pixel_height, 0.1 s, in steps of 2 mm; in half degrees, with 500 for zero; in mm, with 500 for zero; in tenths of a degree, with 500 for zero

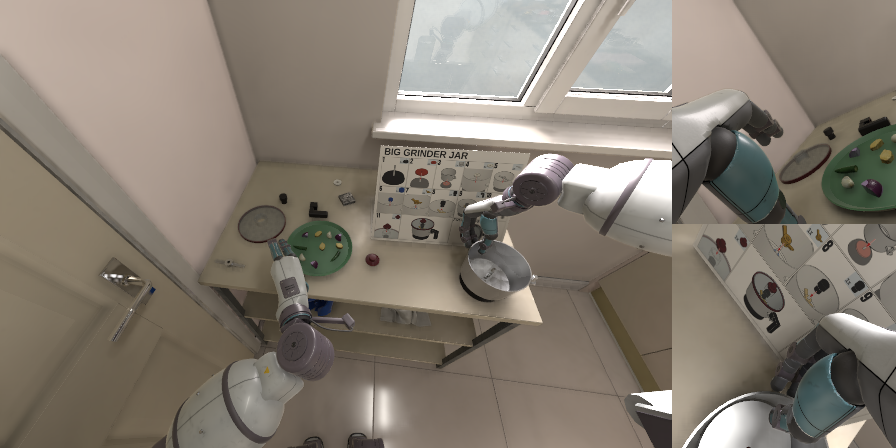R 402 594 405, 13 91 -38, -25 40 88, 16, tips 21 39 153, 34 76 155, 9 76 154. L -127 593 325, -26 77 59, 31 64 -70, 119, tips 21 14 152, 30 -130 154, 6 -130 154. Base. Camera 1511, 0 78 63, 100 0 0

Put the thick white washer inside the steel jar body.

R476244459500500500507t500497500i500505500m500503500 L287268459t500500500i500500500m500500500 B500500500
